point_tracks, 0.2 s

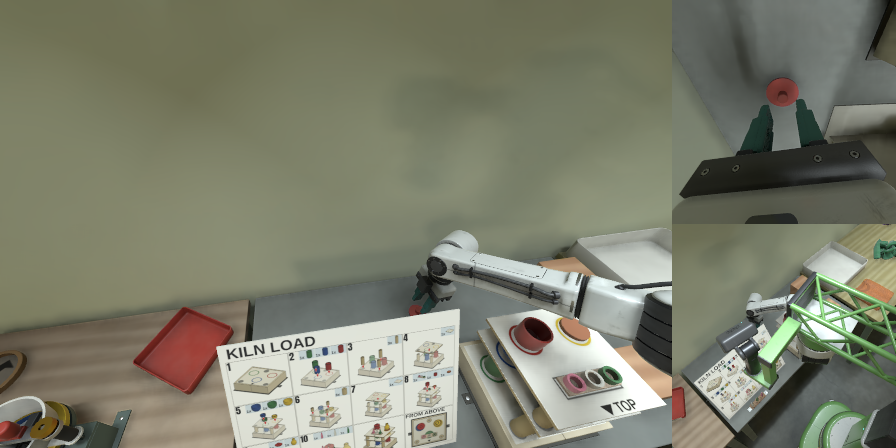R 253 232 734, -16 77 61, 31 63 -71, 33. Base. Camera 1487, 0 -75 -67
0: (437.8, 275.7, 0.661)
1: (415.9, 294.5, 0.753)
2: (426.0, 309.9, 0.715)
base: (0.000, 0.000, 0.000)

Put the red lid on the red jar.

0: (437.5, 276.3, 0.662)
1: (415.8, 294.8, 0.754)
2: (425.8, 310.2, 0.717)
